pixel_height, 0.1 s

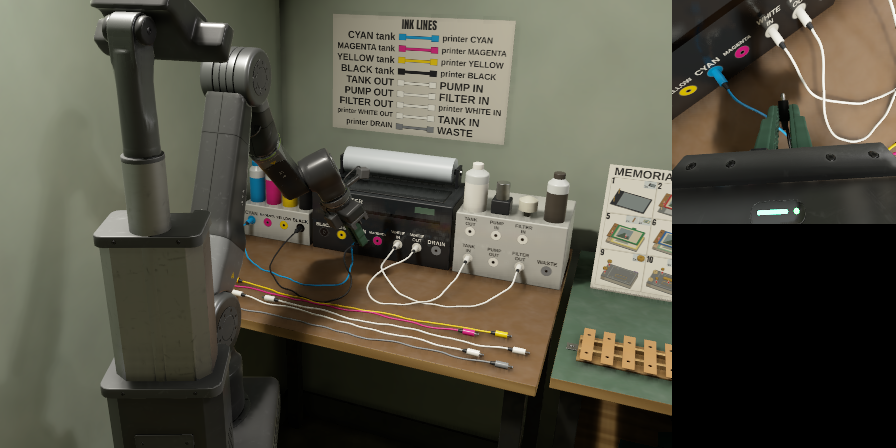R 58 636 1496, 41 87 28, 58 -1 -81, 12. Camera 737, 0 37 93, 100 0 0

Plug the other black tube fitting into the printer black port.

R340232101501485501489
